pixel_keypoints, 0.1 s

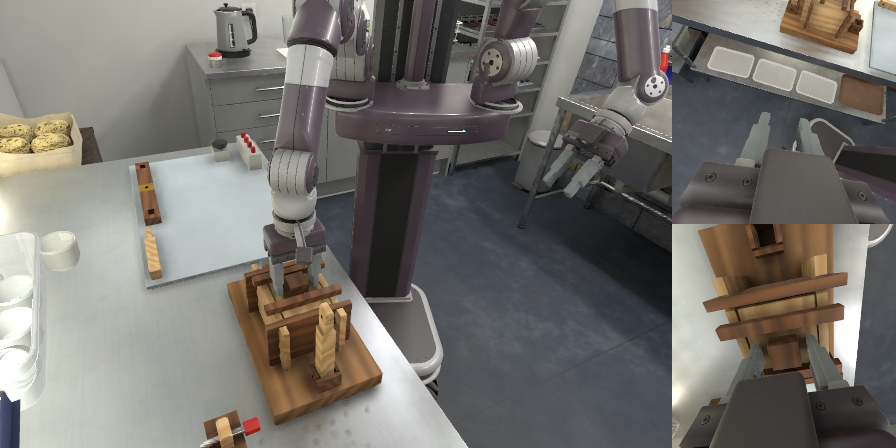R -72 103 765, -4 81 59, 91 -22 36, 56. L 437 -77 826, -60 79 15, -51 -52 69, 36. Base. Camera 673, 4 -81 -58

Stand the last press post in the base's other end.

R458504500439591500479576500 L764364500 B500500500
